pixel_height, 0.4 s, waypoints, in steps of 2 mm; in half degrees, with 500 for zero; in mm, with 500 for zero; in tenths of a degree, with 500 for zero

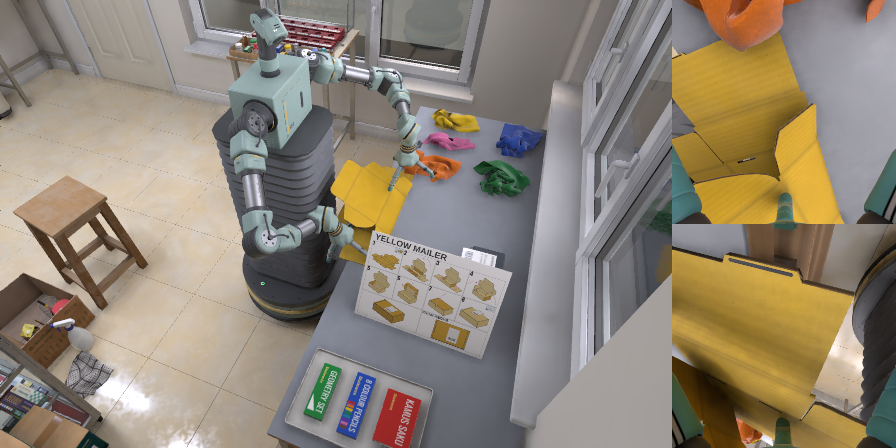R 34 1317 1050, 45 88 12, -65 23 73, 142, tips 0 -110 126, 95 55 129, -97 54 128. L 257 1238 1367, 3 100 2, 98 -3 -20, 142, tips 0 109 127, 95 -55 129, -97 -54 128. Base. Camera 2036, -2 75 67, 100 3 0

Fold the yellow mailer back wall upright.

R348251359509473516500t500505504i499500500m509500506 L403178391506501497500t500501500i500500500m500496497 B500500500
